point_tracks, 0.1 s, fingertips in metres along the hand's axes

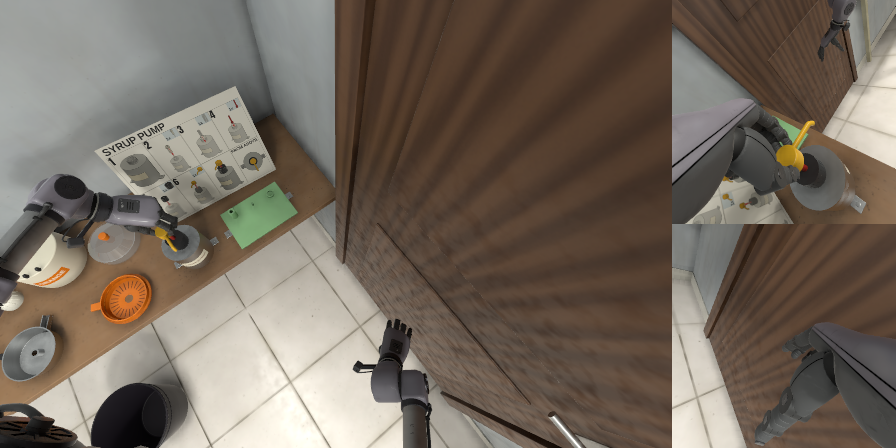R 164 372 946, 10 39 92, 34 -88 34, 96, tips 15 -12 123, 26 105 124, 5 106 125, -16 106 122, -40 102 103. L -453 18 779, 0 36 93, -99 16 -6, 26, tips 15 -24 124, 22 -66 126, 5 -65 125, -12 -43 56, -28 -40 51. Base. Camera 1705, 0 -36 -93
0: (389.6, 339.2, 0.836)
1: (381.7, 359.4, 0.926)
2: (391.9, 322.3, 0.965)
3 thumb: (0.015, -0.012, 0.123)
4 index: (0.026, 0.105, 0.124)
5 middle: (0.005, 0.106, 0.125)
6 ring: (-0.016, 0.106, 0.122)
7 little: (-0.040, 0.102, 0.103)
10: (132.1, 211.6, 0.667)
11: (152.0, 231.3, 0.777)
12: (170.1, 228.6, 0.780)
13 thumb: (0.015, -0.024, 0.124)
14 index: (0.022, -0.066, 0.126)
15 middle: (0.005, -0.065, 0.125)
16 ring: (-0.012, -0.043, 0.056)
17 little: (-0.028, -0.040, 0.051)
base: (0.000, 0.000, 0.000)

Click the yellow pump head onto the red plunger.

0: (389.6, 339.3, 0.836)
1: (381.7, 359.5, 0.926)
2: (391.9, 322.3, 0.965)
10: (133.4, 212.5, 0.671)
11: (155.9, 231.7, 0.782)
12: (168.2, 229.6, 0.784)
13 thumb: (0.023, -0.077, 0.095)
14 index: (0.019, -0.035, 0.112)
15 middle: (0.005, -0.039, 0.112)
16 ring: (-0.012, -0.042, 0.056)
17 little: (-0.028, -0.041, 0.051)
